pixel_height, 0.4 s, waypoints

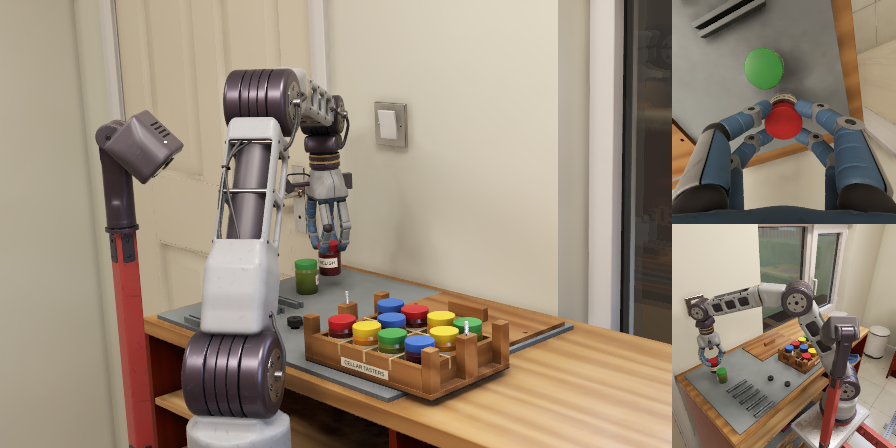R -37 506 2071, 1 100 0, -36 0 93, 24, tips 19 -20 146, 18 20 146, -18 19 147, -18 -20 146. Base. Camera 601, -1 22 98, 100 5 0

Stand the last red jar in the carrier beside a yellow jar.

R335214162500501500485t499514495i500481493m500480492r500518493 B500500500
